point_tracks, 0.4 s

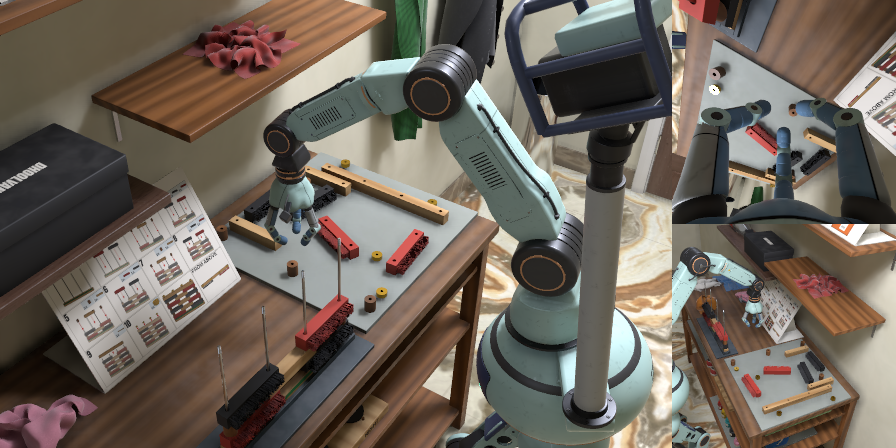R -87 24 1744, 2 80 60, -82 -34 47, 34, tips 0 -26 146, 21 12 145, -21 12 145. Base. Camera 1289, -1 -79 -61
0: (290.5, 187.8, 1.671)
1: (303.7, 238.9, 1.731)
2: (283.6, 230.2, 1.756)
3: (0.000, -0.026, 0.146)
4: (0.021, 0.012, 0.145)
5: (-0.021, 0.012, 0.145)
base: (0.000, 0.000, 0.000)

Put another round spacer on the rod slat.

0: (288.9, 200.3, 1.774)
1: (301.2, 248.5, 1.834)
2: (280.7, 239.0, 1.861)
3: (0.000, -0.027, 0.146)
4: (0.023, 0.014, 0.146)
5: (-0.023, 0.014, 0.146)
